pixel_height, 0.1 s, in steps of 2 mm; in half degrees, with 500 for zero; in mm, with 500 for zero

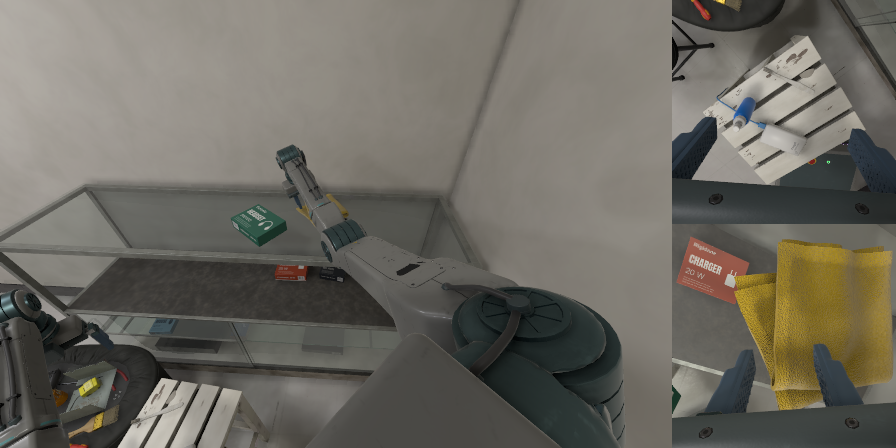R -111 517 785, 17 96 24, 88 -26 41, 48. L -624 627 252, 0 100 0, 75 0 67, 110. Camera 1617, 0 62 78, 100 0 0

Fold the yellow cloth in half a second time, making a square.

R308202542497509512500 L077360495500500500500
